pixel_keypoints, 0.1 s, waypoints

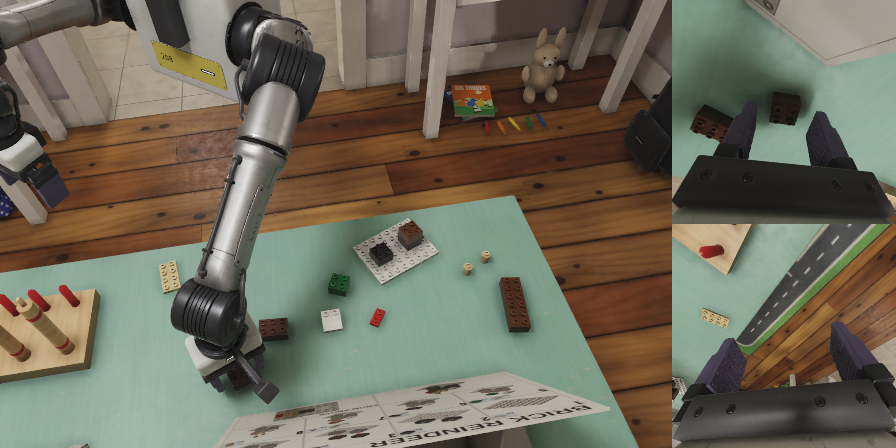R -492 -65 864, 5 62 78, -85 -38 36, 94. L -153 220 811, 5 63 78, -85 43 -29, 56. Base. Camera 805, -5 -62 -78

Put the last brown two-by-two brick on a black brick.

R160355499 L383656500380728502419695499 B500500499
